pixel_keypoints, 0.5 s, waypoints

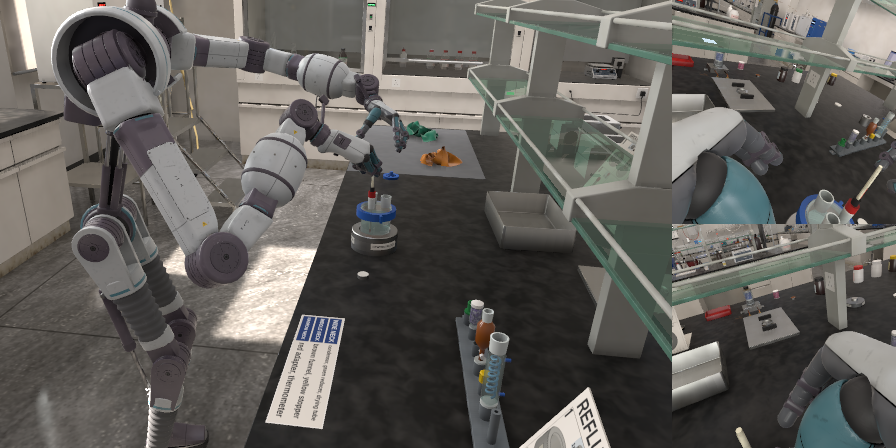R 93 -149 1526, 42 50 76, 76 27 -59, 12, tips 21 35 153, 23 80 154, 9 54 84. L 132 -264 1744, -34 86 -39, -90 -18 39, 119, tips 21 14 152, 30 -130 154, 6 -130 154. Base. Camera 1512, 3 -92 -39

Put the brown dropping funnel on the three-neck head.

R544424367549461381568468372t500487500i499513500m500500509 L551332500520372500560380500t500500500i500500500m500500500
